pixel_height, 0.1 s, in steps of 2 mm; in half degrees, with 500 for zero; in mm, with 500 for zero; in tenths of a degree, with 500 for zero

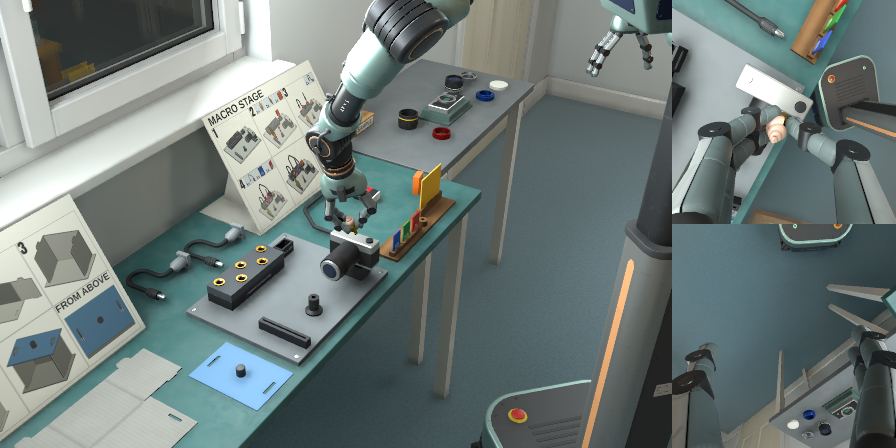R 688 715 1786, 0 100 0, -97 0 -23, 126, tips 0 -75 146, 12 74 147, -12 74 147. L 36 865 1326, 20 96 22, 98 -17 -12, 5, tips 0 10 144, 12 -11 145, -12 -13 146. Base. Camera 1744, 0 55 84, 100 0 0

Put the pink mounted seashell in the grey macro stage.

R620065514500500500500 L339235438501498502495t500485493i500511496m500515494 B500500500
